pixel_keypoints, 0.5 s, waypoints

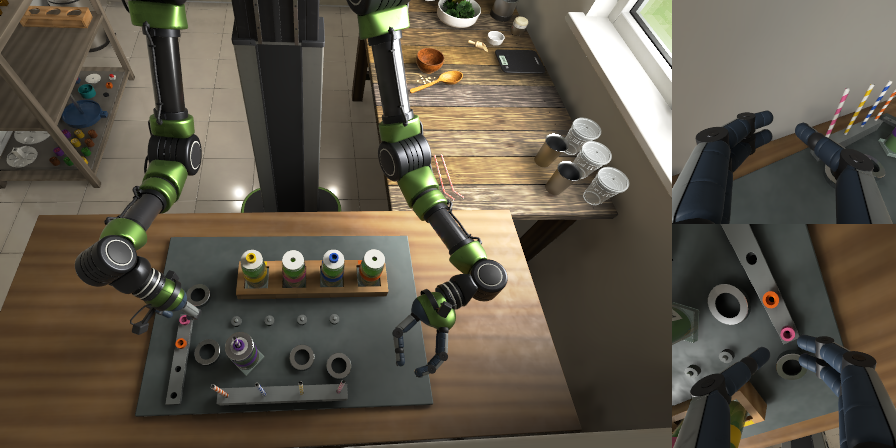R -352 199 863, -6 51 86, -95 -29 10, 30, tips 0 -24 146, 12 23 147, -12 24 146. L 150 278 761, -46 84 -28, -89 -42 19, 24, tips 0 21 146, 12 -20 147, -12 -20 147. Base. Camera 1808, 6 -51 -86

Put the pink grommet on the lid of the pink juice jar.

R329609524356642521334629521t500499500i500500500m500500500 L597625500566699499583714501t500500500i500501500m500500500 B500500500
